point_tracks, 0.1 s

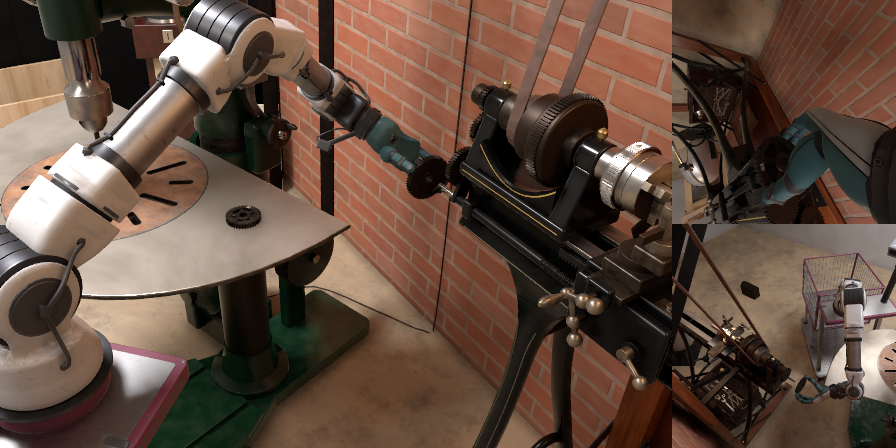R 160 -86 1229, 50 51 -70, 65 32 69, 78, tips 16 -1 125, 21 92 126, 4 92 125, -12 87 122. Camera 1568, 0 -83 -56
0: (387.1, 146.8, 1.313)
1: (407.9, 165.0, 1.195)
2: (438.1, 185.2, 1.263)
3: (0.016, -0.001, 0.125)
4: (0.021, 0.092, 0.126)
5: (0.004, 0.092, 0.125)
6: (-0.012, 0.087, 0.122)

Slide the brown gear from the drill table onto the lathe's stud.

0: (393.4, 150.8, 1.305)
1: (416.9, 169.9, 1.190)
2: (443.3, 186.9, 1.247)
3: (0.015, 0.030, 0.124)
4: (0.020, 0.072, 0.126)
5: (0.004, 0.081, 0.124)
6: (-0.012, 0.085, 0.122)
